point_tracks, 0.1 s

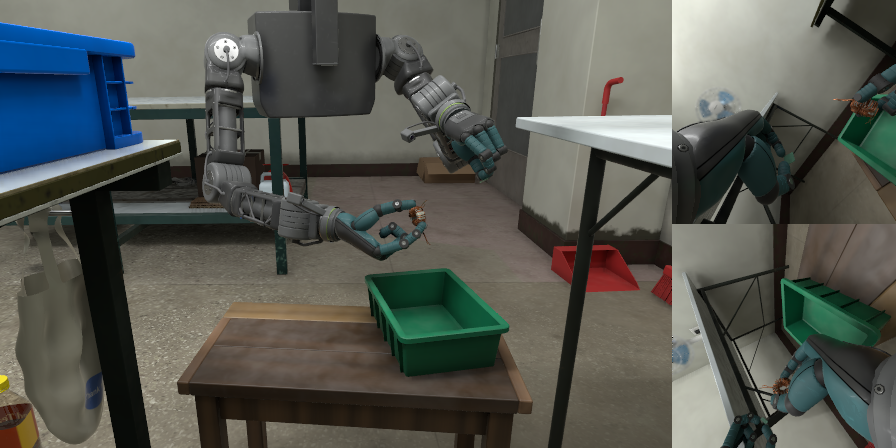R 128 -12 758, 85 -45 -26, 36 87 -35, 14, tips 17 28 124, 16 68 125, 6 45 62, -10 43 56. L 256 -73 757, 45 88 -16, 10 13 99, 2, tips 17 -34 106, 18 -58 108, 6 -44 67, -10 -41 60. Base. Camera 814, -2 -96 -29
0: (349.8, 247.9, 0.788)
1: (408.4, 207.0, 0.764)
2: (416.9, 224.6, 0.752)
3: (0.017, 0.028, 0.124)
4: (0.016, 0.068, 0.125)
5: (0.006, 0.045, 0.062)
6: (-0.010, 0.043, 0.056)
10: (455.2, 116.9, 0.777)
11: (489.3, 179.9, 0.769)
12: (492.5, 176.9, 0.746)
13: (0.017, -0.034, 0.106)
14: (0.018, -0.058, 0.108)
15: (0.006, -0.044, 0.067)
16: (-0.010, -0.041, 0.060)
base: (0.000, 0.000, 0.000)

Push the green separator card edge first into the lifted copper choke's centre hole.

0: (364.8, 248.5, 0.806)
1: (420.5, 208.2, 0.766)
2: (426.2, 218.4, 0.760)
3: (0.018, 0.043, 0.120)
4: (0.017, 0.052, 0.121)
5: (0.006, 0.045, 0.063)
10: (455.7, 116.6, 0.773)
11: (493.4, 178.0, 0.763)
12: (497.2, 174.7, 0.743)
13: (0.017, -0.035, 0.105)
14: (0.019, -0.056, 0.107)
15: (0.006, -0.044, 0.066)
